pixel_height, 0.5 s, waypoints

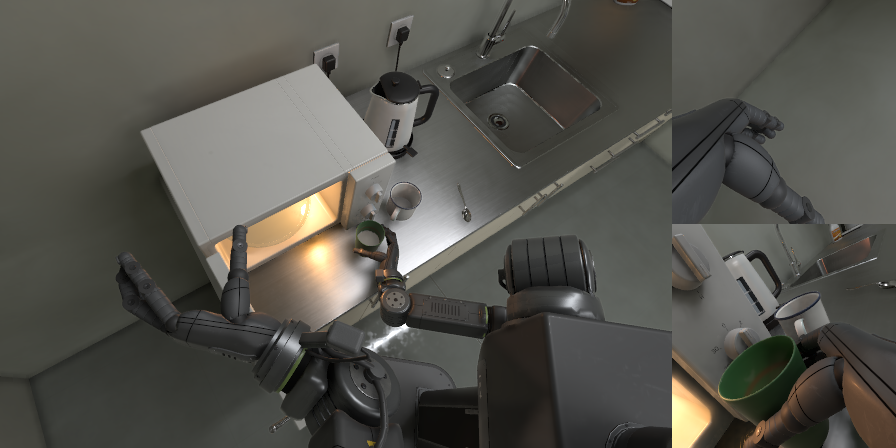R 143 865 382, -63 36 69, 74 0 67, 81, tips 13 -10 103, 18 89 104, 3 90 105, -11 90 102, -24 88 86. L -118 318 126, -39 -7 92, 90 17 39, 81, tips 13 10 103, 18 -89 104, 3 -89 105, -11 -90 102, -24 -88 86. Camera 931, 5 90 44, 100 -6 0

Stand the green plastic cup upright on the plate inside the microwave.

R367237064500500500500t500502501i500498501m500497500r500497500l500498501 L186248613500500500500
